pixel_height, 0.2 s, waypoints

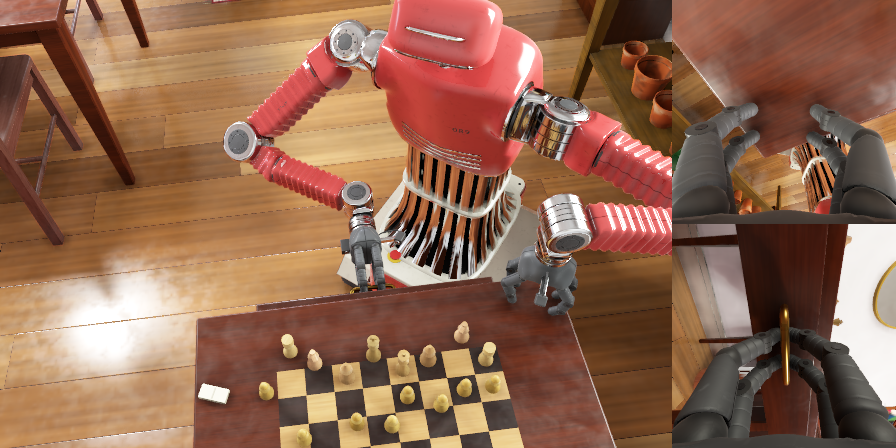R 11 1145 627, 11 0 -99, 0 -100 0, 0, tips 18 -8 146, 18 7 147, -18 7 147, -18 -7 147. L 312 1055 559, 0 100 0, -93 0 37, 58, tips 18 36 146, 18 -37 147, -18 -38 147, -18 37 147. Camera 1172, -5 82 57, 100 6 0

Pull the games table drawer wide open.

R372291026500500500500t500509496i500487494m500486493r500515493 L533297107500500500505t500500500i500496501m500506500r500497500
